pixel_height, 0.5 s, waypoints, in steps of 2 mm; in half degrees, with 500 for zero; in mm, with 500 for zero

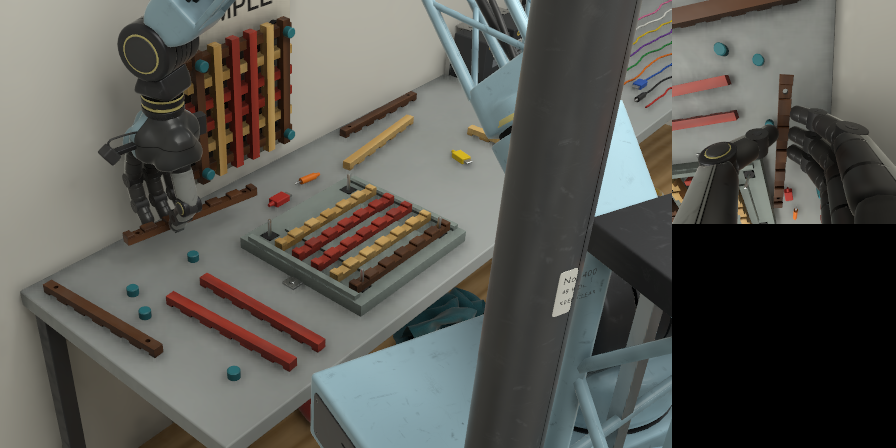R -232 753 1139, -3 100 4, -63 -5 77, 11, tips 0 -19 175, 30 16 178, 0 15 178, -30 15 178. Camera 1676, 1 56 83, 100 -2 0

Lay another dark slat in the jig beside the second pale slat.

R263187466500486501489t500509497i500496499m500494498r500496499
